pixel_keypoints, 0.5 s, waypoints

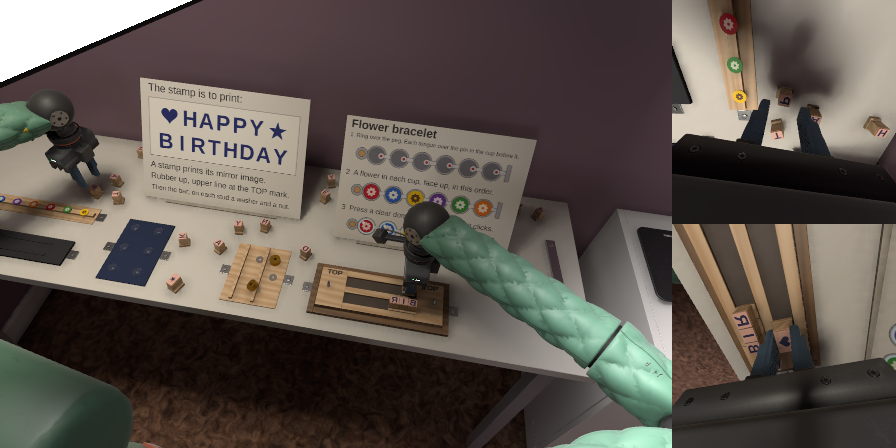R 164 133 1022, -2 63 77, 17 -76 63, 17. L -627 -118 1174, -3 63 78, 36 -72 60, 36. Camera 1724, 3 -63 -78

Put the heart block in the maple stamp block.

R583545510573597515575586504 L234375500
